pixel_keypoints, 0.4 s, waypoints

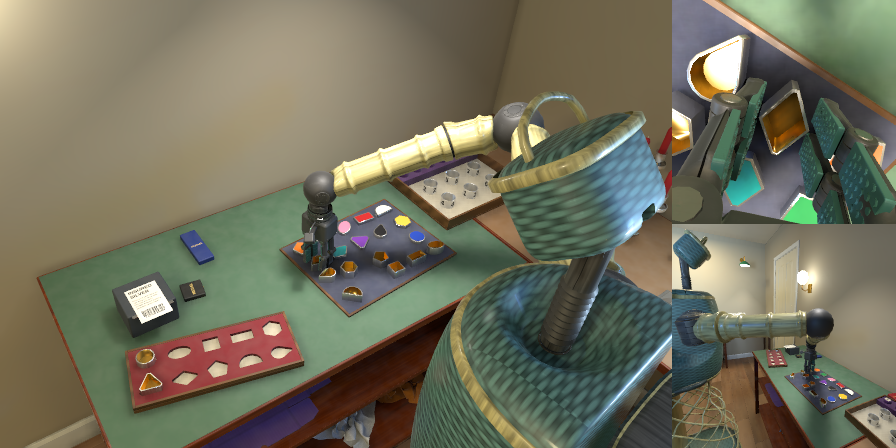R -48 89 1620, -5 76 64, -81 -41 43, 39. Camera 1156, 4 -76 -65

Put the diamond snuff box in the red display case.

R483497500487554502475543499
